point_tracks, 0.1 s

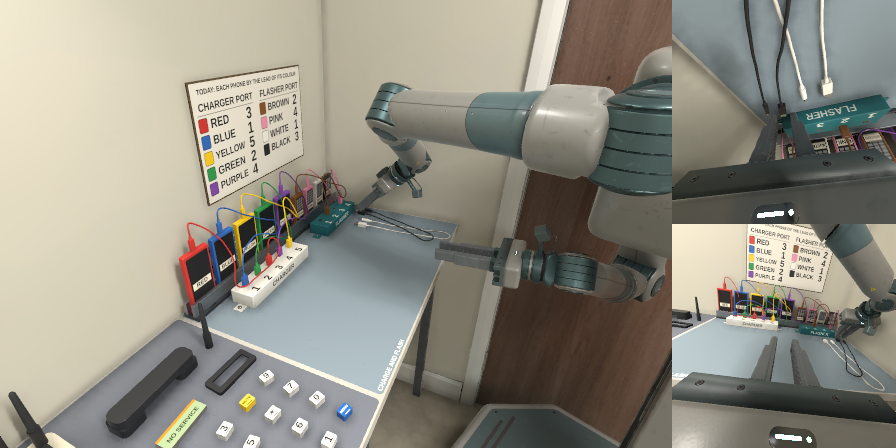R 245 61 862, -86 -13 49, 50 -41 76, 26. L 94 -65 1272, -54 49 68, -57 39 -73, 24. Base. Camera 569, -1 -89 -46
0: (498.0, 259.1, 0.803)
1: (439.0, 254.4, 0.845)
2: (444.6, 245.1, 0.879)
10: (385.3, 184.1, 1.190)
11: (359.5, 206.2, 1.256)
12: (366.1, 201.6, 1.288)
base: (0.000, 0.000, 0.000)

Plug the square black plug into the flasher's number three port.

0: (497.9, 259.2, 0.803)
1: (438.9, 254.5, 0.844)
2: (444.5, 245.2, 0.879)
10: (385.8, 188.6, 1.196)
11: (359.6, 209.8, 1.262)
12: (366.2, 205.2, 1.294)
